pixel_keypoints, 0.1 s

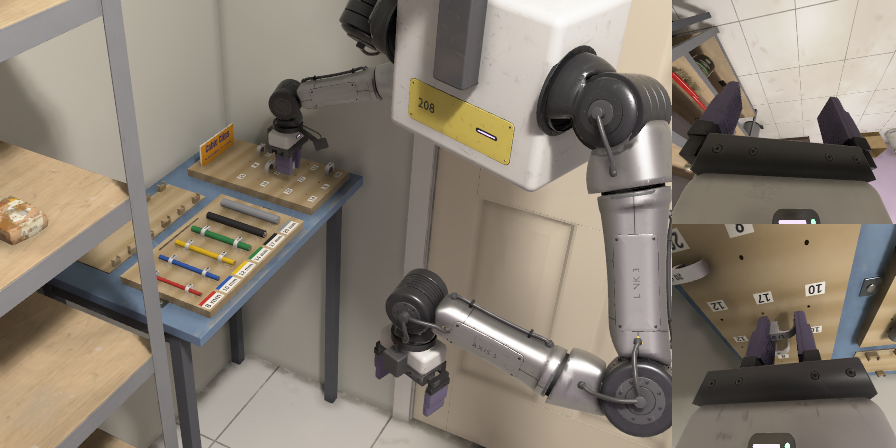R -112 -140 2026, -2 82 57, -48 50 -73, 26. L 115 254 1344, -2 82 57, 66 43 -61, 94. Base. Camera 1903, 2 -82 -57

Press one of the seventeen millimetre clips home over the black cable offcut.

R443357478446422474442428483 L577653500 B500500500
